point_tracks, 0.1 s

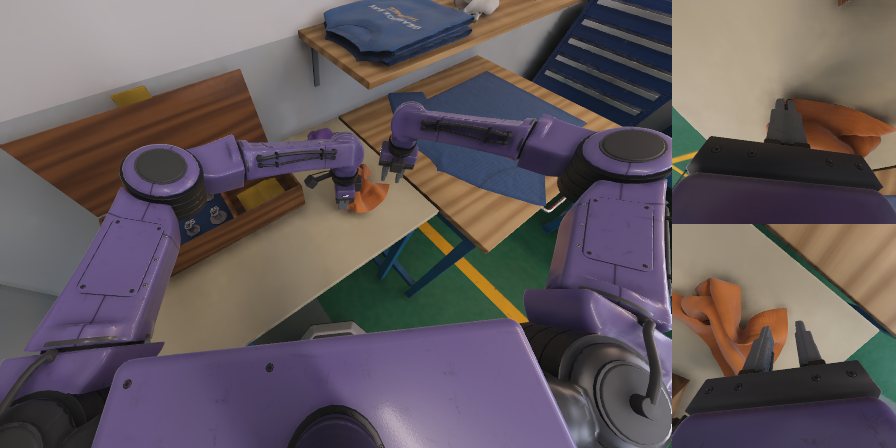R 171 -149 709, 2 41 91, 98 16 -9, 32. L 20 -60 691, 0 49 87, -8 -87 49, 2. Base. Head -6 60. Camera 608, 0 -50 -87
0: (398.9, 148.3, 0.599)
1: (381.4, 174.3, 0.711)
2: (398.2, 176.7, 0.706)
10: (343.0, 177.0, 0.587)
11: (341.4, 200.4, 0.697)
12: (342.1, 206.4, 0.686)
base: (0.000, 0.000, 0.000)
head: (-0.098, 1.050)

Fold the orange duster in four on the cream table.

0: (393.7, 146.9, 0.615)
1: (377.3, 172.6, 0.727)
2: (393.7, 174.7, 0.723)
10: (341.2, 179.2, 0.580)
11: (339.4, 202.9, 0.689)
12: (340.9, 208.2, 0.679)
